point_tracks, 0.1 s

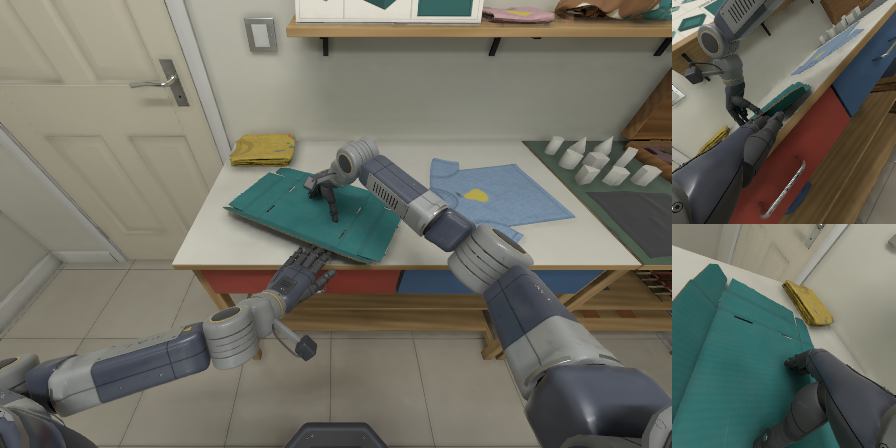R -35 -53 745, 0 69 73, -59 -59 56, 96, tips 21 -15 122, 21 106 124, 6 107 125, -13 107 122, -28 104 102. L -60 158 602, 16 42 89, -41 85 -33, 28, tips 55 -104 74, 23 -144 96, 4 -150 102, -18 -146 96, -40 -123 85. Base. Head 0 46. Camera 1316, 0 -70 -72
0: (321.1, 168.7, 0.658)
1: (334.8, 215.9, 0.712)
2: (311.6, 193.5, 0.777)
3: (0.021, -0.015, 0.122)
4: (0.021, 0.106, 0.124)
5: (0.006, 0.107, 0.125)
6: (-0.013, 0.107, 0.122)
7: (-0.028, 0.104, 0.102)
10: (293.3, 280.5, 0.495)
11: (304.2, 302.3, 0.594)
12: (313.5, 282.6, 0.610)
13: (0.055, -0.104, 0.074)
14: (0.023, -0.144, 0.096)
15: (0.004, -0.150, 0.102)
16: (-0.018, -0.146, 0.096)
17: (-0.040, -0.123, 0.085)
base: (0.000, 0.000, 0.000)
head: (-0.001, 0.799)

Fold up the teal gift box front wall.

0: (321.6, 174.4, 0.669)
1: (334.2, 220.4, 0.723)
2: (312.9, 198.8, 0.787)
3: (0.032, -0.009, 0.123)
5: (0.004, 0.103, 0.126)
10: (292.2, 285.0, 0.488)
11: (303.3, 306.5, 0.588)
12: (313.7, 283.7, 0.605)
14: (0.026, -0.144, 0.096)
15: (0.007, -0.164, 0.082)
16: (-0.017, -0.146, 0.096)
17: (-0.040, -0.125, 0.084)
head: (-0.001, 0.797)
